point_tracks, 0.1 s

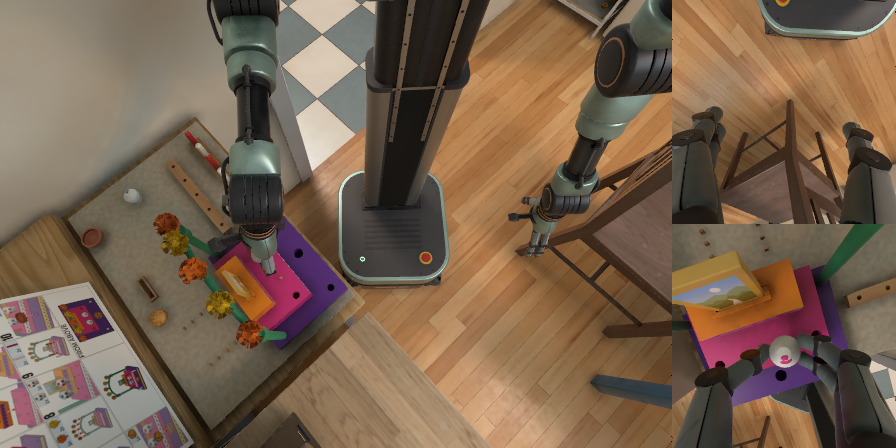R -151 60 715, -17 40 90, -43 -85 30, 26, tips 0 -22 146, 12 21 147, -12 21 147. L 526 7 977, 19 26 95, 0 -96 27, 126, tips 0 75 145, 12 -74 147, -12 -74 147. Base. Camera 1592, -7 -30 -95
0: (257.7, 229.8, 0.607)
1: (263.5, 263.1, 0.708)
2: (255.0, 243.0, 0.721)
3: (0.000, -0.022, 0.146)
4: (0.012, 0.021, 0.147)
5: (-0.012, 0.021, 0.147)
10: (544.3, 212.9, 0.864)
11: (524.6, 200.2, 0.997)
12: (532.3, 252.1, 0.958)
13: (0.000, 0.075, 0.145)
14: (0.012, -0.074, 0.147)
15: (-0.012, -0.074, 0.147)
base: (0.000, 0.000, 0.000)

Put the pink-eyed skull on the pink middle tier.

0: (257.7, 230.8, 0.607)
1: (262.1, 260.5, 0.710)
2: (256.3, 247.0, 0.719)
3: (0.000, -0.014, 0.143)
4: (0.012, 0.015, 0.145)
5: (-0.012, 0.015, 0.145)
10: (544.3, 213.0, 0.864)
11: (524.6, 200.3, 0.997)
12: (532.3, 252.2, 0.958)
